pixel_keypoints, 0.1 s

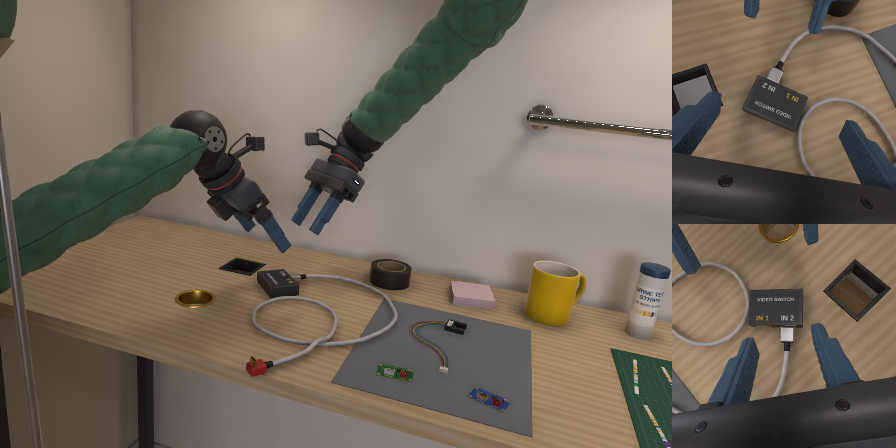R -54 -3 1028, -52 85 -11, -61 -29 74, 50. L -125 16 953, 41 69 59, 60 28 -74, 110. Camera 1200, 9 -95 -29

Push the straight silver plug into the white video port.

done
